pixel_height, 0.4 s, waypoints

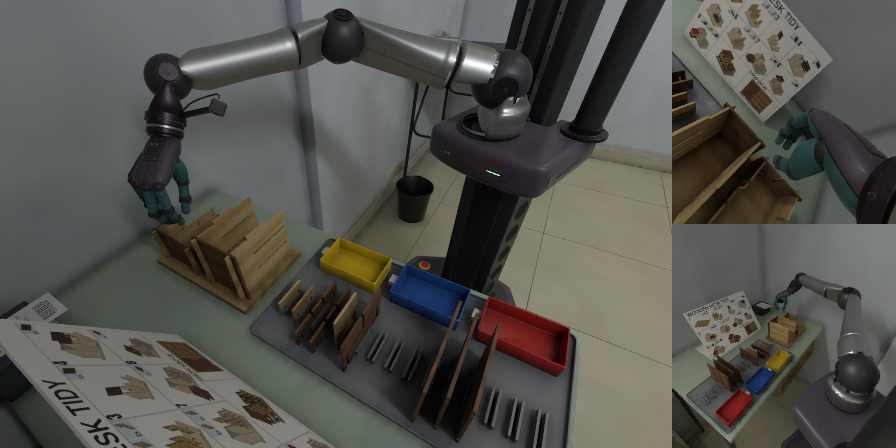R -309 373 476, 1 100 -3, -25 -2 -97, 15, tips 15 32 124, 24 62 125, 6 61 125, -10 40 66, -21 39 60. Base. Camera 558, -3 66 75, 100 5 0

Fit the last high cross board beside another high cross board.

R243236174504444502499t500500500i500500500m500500500r500500500l499500500
